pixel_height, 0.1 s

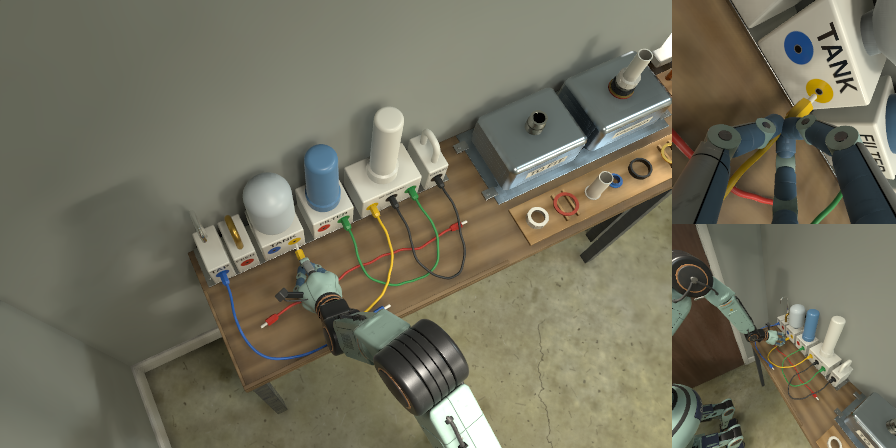R -76 1359 427, -35 61 71, 64 -39 66, 0, tips 0 -8 147, 4 3 144, -9 7 148. Base. Camera 1414, 0 93 36, 100 1 0

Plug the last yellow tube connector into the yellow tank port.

R303264056499500500500t500506497i499498499m508494496 B500500500
